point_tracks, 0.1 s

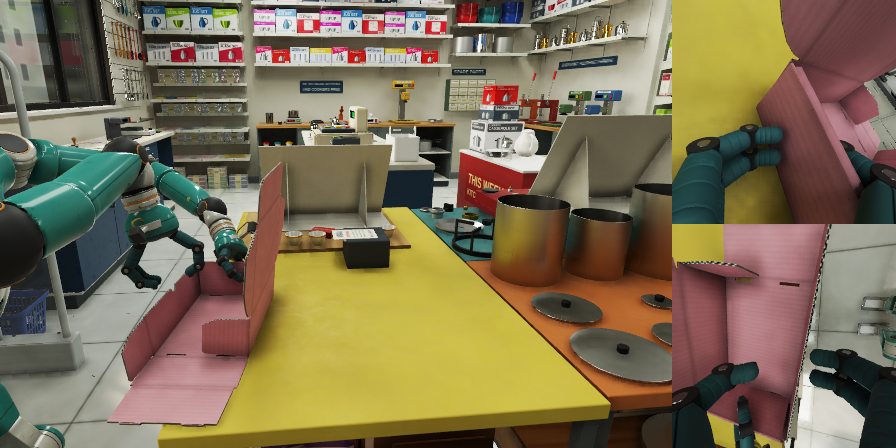R -299 106 811, 26 92 28, -96 28 -6, 48, tips 0 -33 129, 12 32 130, -12 32 130. L -193 134 974, 49 71 -51, -43 -31 -85, 24, tips 0 31 129, 12 -9 129, -12 -10 128. Base. Camera 1254, 0 -96 -29
0: (149.0, 220.4, 0.777)
1: (191.5, 274.9, 0.813)
2: (155.3, 285.7, 0.809)
3: (0.000, -0.033, 0.129)
4: (0.012, 0.032, 0.130)
5: (-0.012, 0.032, 0.130)
10: (228.2, 243.7, 1.035)
11: (242.2, 281.1, 0.956)
12: (254.0, 284.9, 0.993)
13: (0.000, 0.031, 0.129)
14: (0.012, -0.009, 0.129)
15: (-0.012, -0.010, 0.128)
base: (0.000, 0.000, 0.000)

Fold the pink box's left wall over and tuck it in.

0: (152.7, 231.3, 0.784)
1: (192.0, 286.8, 0.818)
2: (156.8, 294.4, 0.821)
5: (-0.012, 0.033, 0.131)
10: (227.1, 252.8, 1.038)
11: (243.1, 291.5, 0.965)
12: (251.0, 293.6, 0.990)
13: (0.000, 0.024, 0.129)
15: (-0.012, -0.008, 0.129)
